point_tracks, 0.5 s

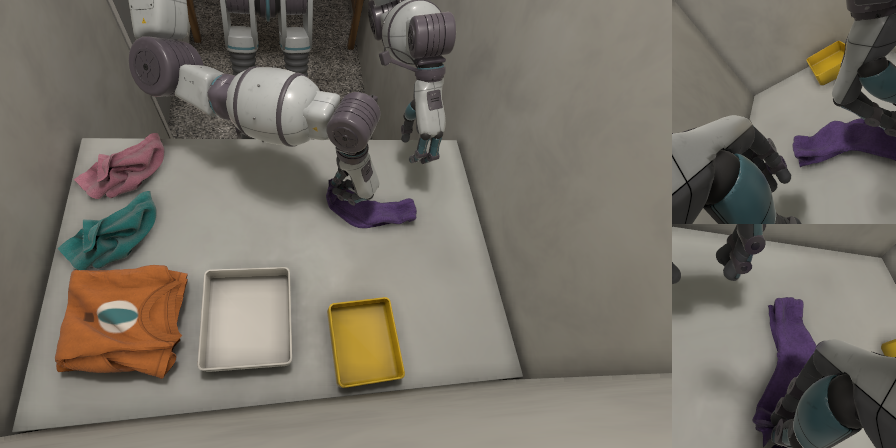R 12 -96 895, -49 10 87, 64 72 28, 0, tips 20 47 154, 29 62 155, 6 61 154. L 190 -196 903, -13 41 90, -35 -87 35, 42, tips 21 -27 153, 30 -89 155, 6 -89 155. Base. Camera 822, 13 -41 -90
0: (366.9, 173.8, 0.791)
1: (337.2, 181.3, 0.892)
2: (342.3, 187.3, 0.898)
3: (0.020, 0.047, 0.154)
4: (0.029, 0.062, 0.155)
5: (0.006, 0.061, 0.154)
10: (427.9, 112.4, 0.795)
11: (405.5, 135.8, 0.914)
12: (415.8, 155.2, 0.893)
13: (0.021, -0.027, 0.153)
14: (0.030, -0.089, 0.155)
15: (0.006, -0.089, 0.155)
base: (0.000, 0.000, 0.000)

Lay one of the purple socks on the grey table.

0: (381.3, 191.9, 0.807)
1: (343.7, 187.2, 0.892)
2: (347.4, 193.3, 0.902)
3: (0.025, 0.078, 0.141)
4: (0.029, 0.042, 0.146)
5: (0.007, 0.053, 0.150)
10: (427.8, 112.5, 0.796)
11: (405.4, 135.8, 0.915)
12: (415.7, 155.3, 0.893)
